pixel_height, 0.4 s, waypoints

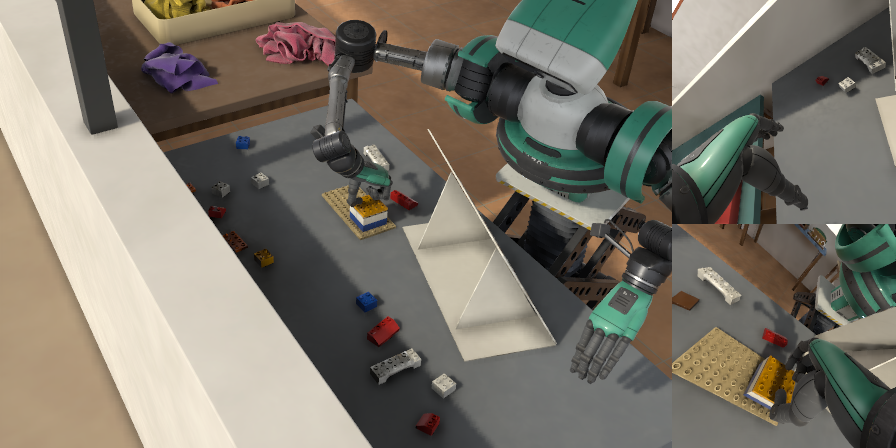R 81 1127 1472, 0 100 1, 88 0 47, 19, tips 16 23 106, 17 70 107, 6 44 74, -10 40 66, -21 39 60. L 454 1042 943, 0 100 -1, 72 0 70, 96, tips 15 12 123, 21 -106 124, 4 -106 125, -13 -107 122, -28 -104 102. Base. Camera 1189, 0 63 78, 100 0 0

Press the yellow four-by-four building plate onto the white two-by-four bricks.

R368209039500500500502t500499500i500502500m500501500r500500500l501500499 L596349147 B500500500
